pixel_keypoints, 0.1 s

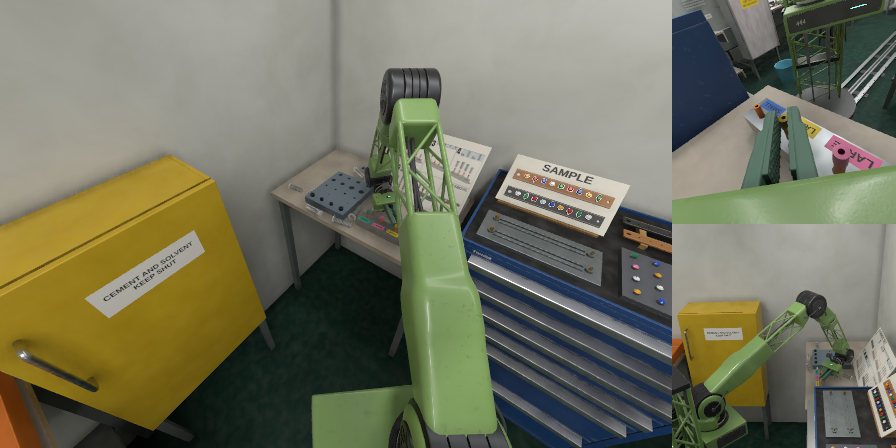R 220 5 968, 22 83 -51, -97 16 -16, 10. Base. Head -5 44. Camera 742, 0 -72 -69

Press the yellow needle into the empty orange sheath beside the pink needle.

R549461497563500497558501499 B500500500
